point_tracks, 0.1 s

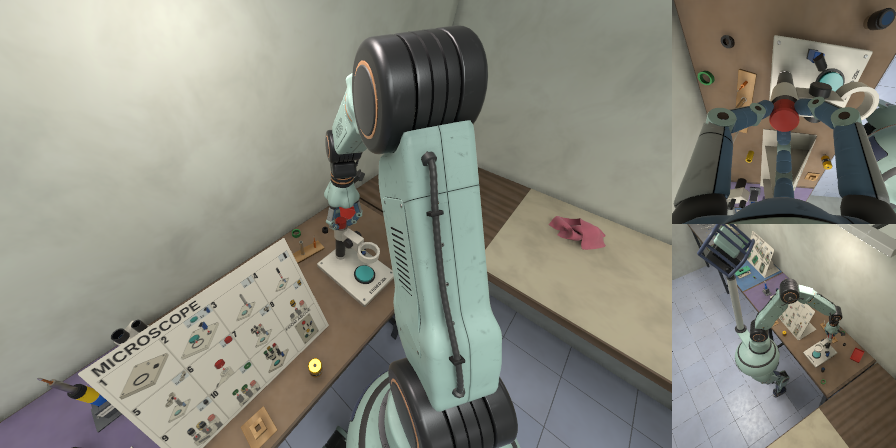R 15 -8 776, -1 69 73, 39 67 -63, 29, tips 0 -22 147, 21 10 146, -19 11 146. Base. Camera 1543, 0 -70 -72
0: (340.9, 189.0, 0.689)
1: (336.7, 214.9, 0.792)
2: (343.2, 225.8, 0.761)
3: (0.000, -0.022, 0.147)
4: (0.021, 0.010, 0.146)
5: (-0.019, 0.011, 0.146)
base: (0.000, 0.000, 0.000)

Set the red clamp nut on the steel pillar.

0: (341.0, 189.3, 0.689)
1: (336.2, 214.6, 0.793)
2: (343.8, 226.6, 0.759)
3: (0.000, -0.025, 0.147)
4: (0.023, 0.013, 0.146)
5: (-0.023, 0.013, 0.146)
